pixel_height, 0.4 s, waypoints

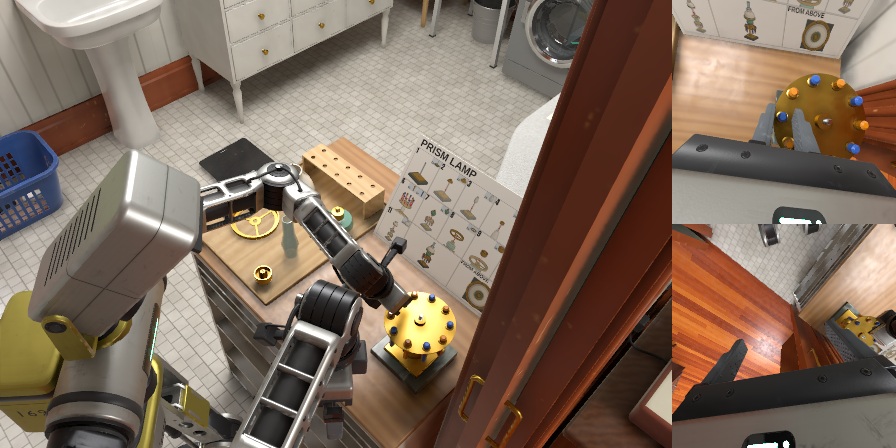R -8 752 344, 0 100 0, -5 0 100, 110. L 130 985 659, 42 85 32, 60 0 -80, 25. Base. Camera 1151, 0 75 66, 100 0 0

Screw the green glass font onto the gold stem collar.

R331389399 L384266183487475505500 B500500500
